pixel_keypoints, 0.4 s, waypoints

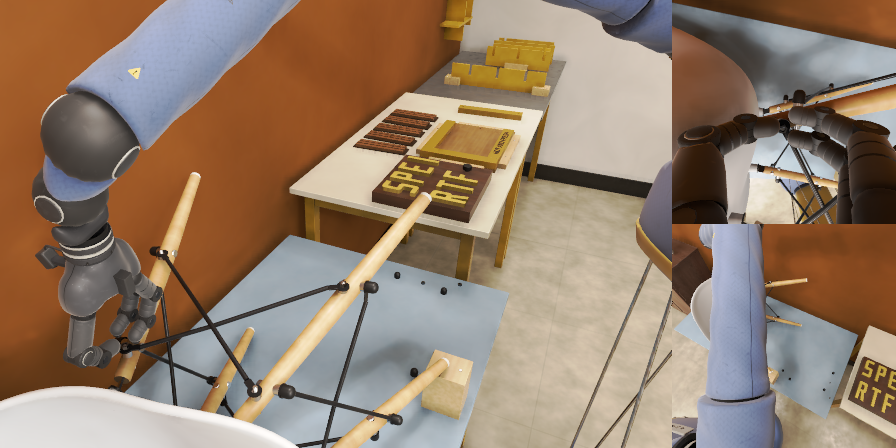R -307 170 754, -5 78 62, 36 -57 74, 9, tips 0 -16 159, 15 14 160, -15 16 161. Base. Camera 889, 0 -86 -51

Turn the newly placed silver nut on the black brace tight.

R275584504286689496284673489t500505500i500495501m500494500 B500500500
